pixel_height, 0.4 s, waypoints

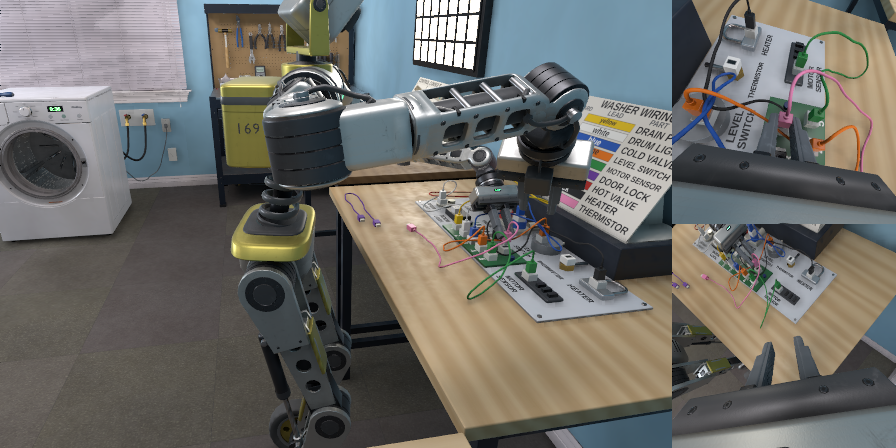R 305 241 660, 27 81 51, 88 0 -47, 28. L 412 456 1034, 13 67 -73, -98 0 -18, 17. Base. Camera 515, 0 39 92, 100 0 0

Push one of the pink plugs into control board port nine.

R537202274 L504237047500500500483 B500500500
